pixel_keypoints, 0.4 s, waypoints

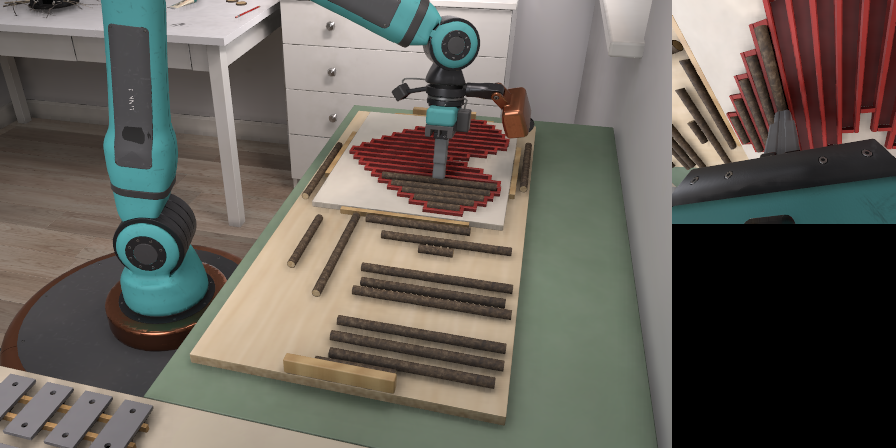R 185 -95 1190, -3 94 35, 28 -33 90, 0. Camera 603, -2 -85 -52

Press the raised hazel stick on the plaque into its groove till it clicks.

R606329502600431500601425504
